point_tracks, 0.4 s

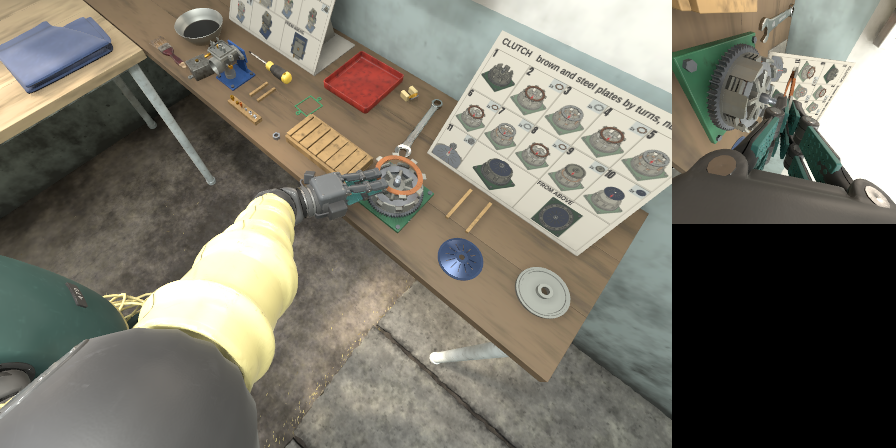R 86 -92 683, 90 -30 33, 16 -49 -86, 3. Base. Camera 691, -2 -42 -91
0: (324.3, 195.3, 0.643)
1: (373.2, 183.7, 0.693)
2: (376.0, 177.4, 0.673)
base: (0.000, 0.000, 0.000)

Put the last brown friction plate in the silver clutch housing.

0: (324.4, 196.1, 0.646)
1: (373.4, 183.9, 0.694)
2: (375.8, 178.4, 0.676)
